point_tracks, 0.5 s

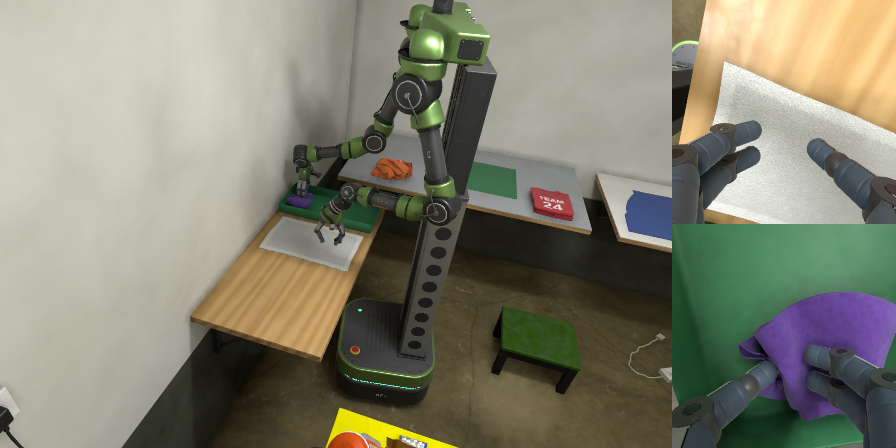R -156 -151 2138, -9 86 51, -30 46 -84, 21, tips 0 -15 146, 12 24 146, -12 24 146. L -26 63 1730, -7 82 57, -100 -9 0, 36, tips 0 27 146, 12 -26 146, -12 -26 147. Base. Camera 1959, 7 -82 -57
0: (304.4, 169.6, 2.077)
1: (304.6, 190.5, 2.156)
2: (301.6, 193.9, 2.121)
3: (0.000, -0.015, 0.146)
4: (0.012, 0.024, 0.146)
5: (-0.012, 0.024, 0.146)
10: (330.4, 213.7, 1.662)
11: (321.3, 238.2, 1.730)
12: (335.5, 239.4, 1.730)
13: (0.000, 0.027, 0.146)
14: (0.012, -0.026, 0.146)
15: (-0.012, -0.026, 0.147)
base: (0.000, 0.000, 0.000)

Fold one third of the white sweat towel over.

0: (304.4, 169.5, 2.077)
1: (305.3, 189.7, 2.163)
2: (300.9, 194.6, 2.113)
3: (0.000, -0.029, 0.145)
4: (0.012, 0.027, 0.146)
5: (-0.012, 0.027, 0.146)
10: (330.4, 213.7, 1.662)
11: (321.3, 238.2, 1.730)
12: (335.5, 239.4, 1.731)
